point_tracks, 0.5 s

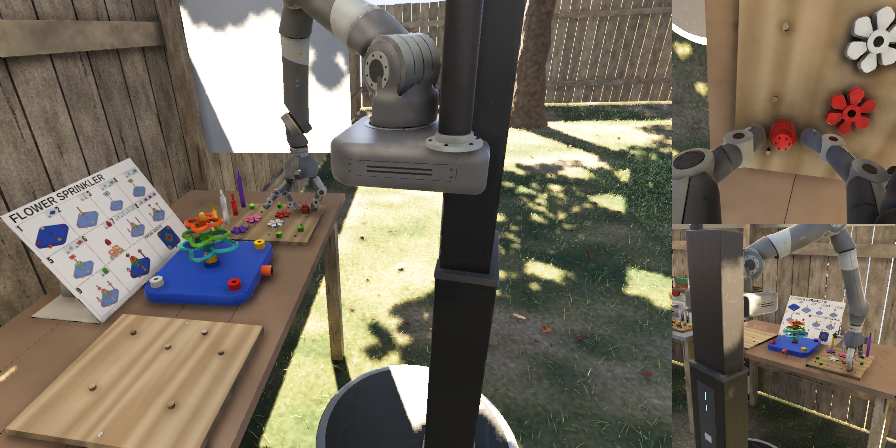R -107 -65 1379, 6 90 43, -100 2 10, 38, tips 0 -32 175, 30 125 157, 0 29 178, -30 124 157. Base. Camera 559, -5 -90 -43
0: (300.3, 170.2, 1.327)
1: (312.0, 203.7, 1.376)
2: (295.2, 204.0, 1.382)
3: (0.000, -0.032, 0.175)
4: (0.030, 0.125, 0.157)
5: (0.000, 0.029, 0.178)
6: (-0.030, 0.124, 0.157)
base: (0.000, 0.000, 0.000)

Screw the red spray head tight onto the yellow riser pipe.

0: (300.4, 171.3, 1.329)
1: (310.0, 204.7, 1.378)
2: (297.3, 204.9, 1.383)
3: (0.000, -0.027, 0.176)
5: (0.000, 0.022, 0.178)
6: (-0.030, 0.125, 0.157)
